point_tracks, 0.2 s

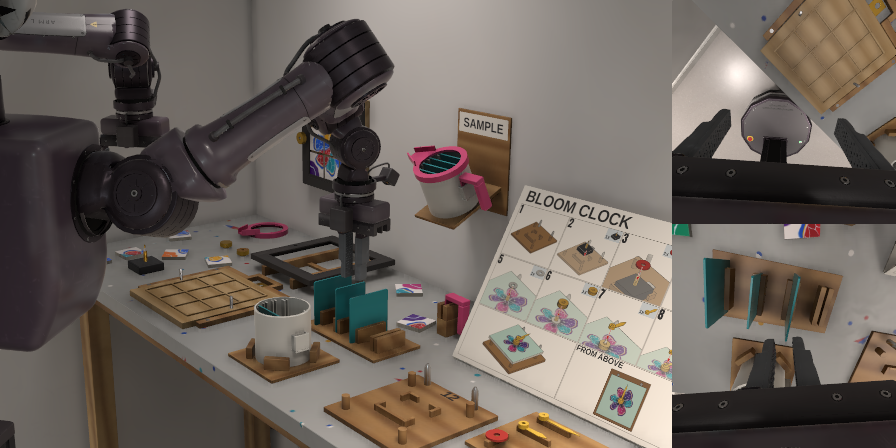R 29 76 1599, 0 96 27, 79 17 -59, 17. L -349 -68 1733, 0 96 28, 98 6 -21, 110. Base. Camera 652, 0 -96 -28
0: (353.3, 198.5, 1.566)
1: (343.6, 267.6, 1.610)
2: (362.0, 272.1, 1.588)
10: (133.7, 117.0, 1.699)
11: (172.3, 186.2, 1.720)
12: (103.5, 182.4, 1.747)
base: (0.000, 0.000, 0.000)

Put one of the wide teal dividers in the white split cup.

0: (365.3, 202.5, 1.579)
1: (357.5, 270.1, 1.626)
2: (372.6, 275.8, 1.599)
10: (133.5, 117.0, 1.699)
11: (172.2, 186.2, 1.720)
12: (103.3, 182.4, 1.747)
